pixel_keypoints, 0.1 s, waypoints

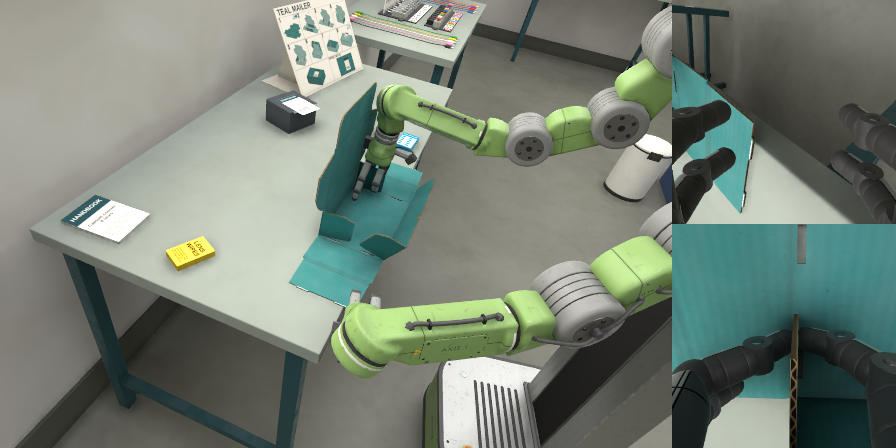R 97 -112 1212, -18 68 72, -39 62 -68, 0, tips 19 1 140, 18 15 144, -18 75 146, -18 -38 146. L 42 195 842, 0 15 99, -21 97 -15, 70, tips 18 43 147, 18 -43 147, -18 -43 147, -18 43 147. Base. Camera 1506, 13 -75 -65

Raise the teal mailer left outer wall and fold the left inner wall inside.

R543397507535443510533450510t500511494i500486495m500490505r500499500 L522693554514707555524633542t500503500i500496500m500495500r500505500 B500500500
